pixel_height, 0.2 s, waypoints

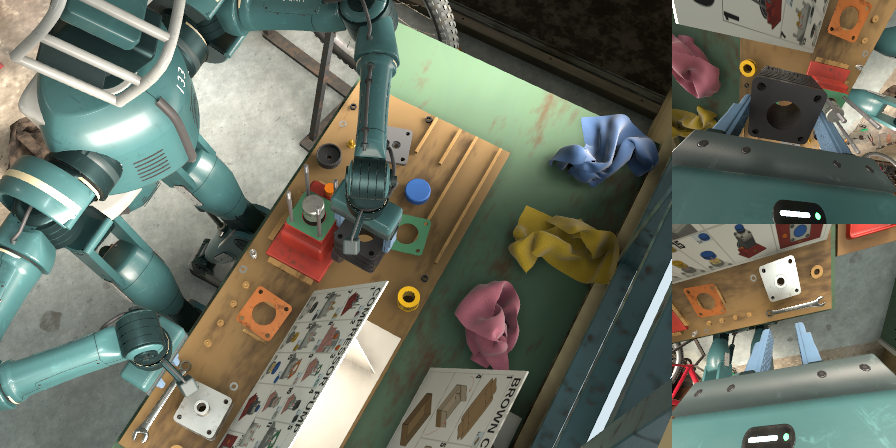R -294 1479 389, -1 100 1, -50 0 -87, 32. L 39 1450 625, -1 100 0, -86 -1 51, 82. Base. Camera 1696, -1 91 40, 100 1 0

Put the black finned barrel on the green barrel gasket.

R163369217500500500500 L352201310499499500490 B500500500
